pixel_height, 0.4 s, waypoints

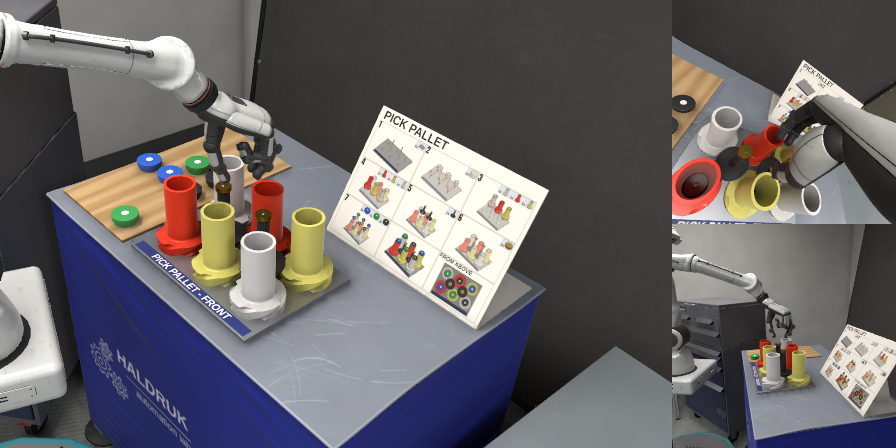R -133 827 1297, 1 100 0, 87 -1 50, 42, tips 21 34 176, 34 98 178, 9 98 178, -14 57 94, -30 55 85. Base. Camera 1053, 4 59 81, 100 -6 0

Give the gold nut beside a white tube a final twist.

R229166218501449501499t500500500i500499500m500499500r500500500l501500500 B500500500
